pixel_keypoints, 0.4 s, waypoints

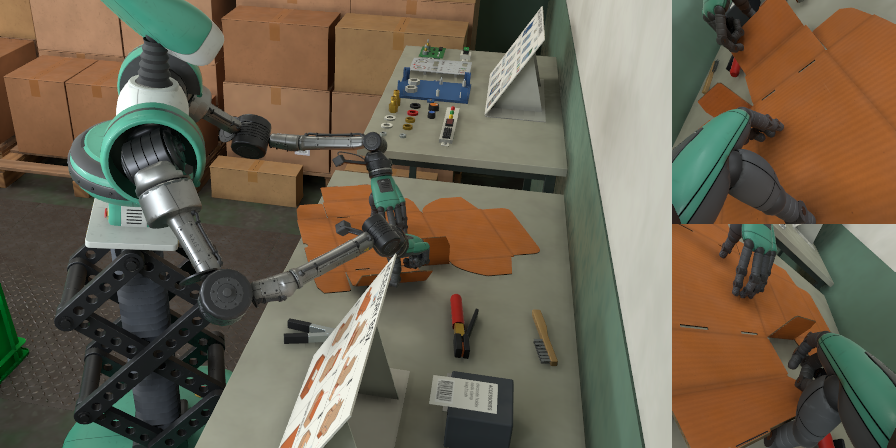R 152 111 1711, 13 79 60, 49 -57 66, 30, tips 15 15 107, 16 78 108, 6 44 74, -10 40 66, -21 39 59. L 114 18 1958, 1 88 47, -26 -45 86, 96, tips 15 12 123, 21 -106 124, 4 -106 125, -13 -107 122, -28 -104 102. Base. Camera 993, 2 -87 -49

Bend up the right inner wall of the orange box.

R560487535557560531566545529t501500500i500501500m500500500r500500500l500500500 L544457507536506505549535509t502480504m500513503 B500500499
